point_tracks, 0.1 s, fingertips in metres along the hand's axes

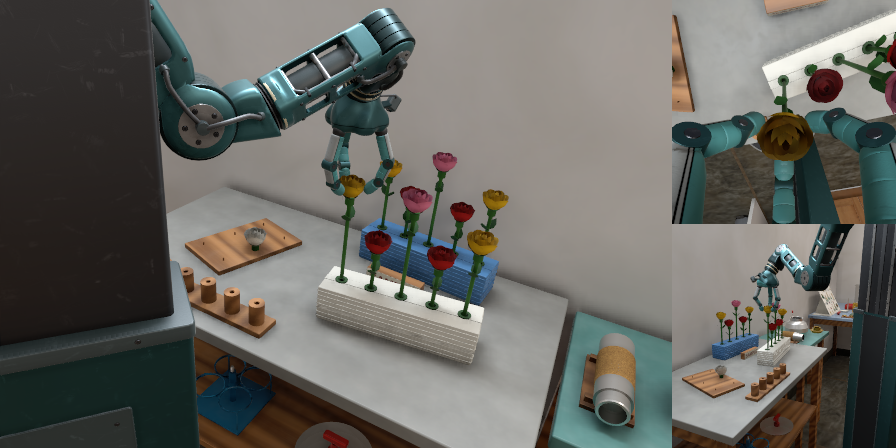R 24 -69 832, -8 89 46, 30 46 -84, 39, tips 0 -28 152, 26 15 152, -23 13 152. Base. Camera 583, 8 -88 -46
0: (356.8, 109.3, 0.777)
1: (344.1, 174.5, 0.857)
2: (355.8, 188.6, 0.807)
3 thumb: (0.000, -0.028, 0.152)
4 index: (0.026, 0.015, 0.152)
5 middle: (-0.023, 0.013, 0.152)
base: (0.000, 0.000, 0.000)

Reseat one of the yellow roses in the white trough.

0: (354.5, 104.6, 0.768)
1: (343.1, 172.6, 0.842)
2: (351.8, 183.0, 0.805)
3 thumb: (0.000, -0.020, 0.149)
4 index: (0.016, 0.009, 0.148)
5 middle: (-0.014, 0.008, 0.148)
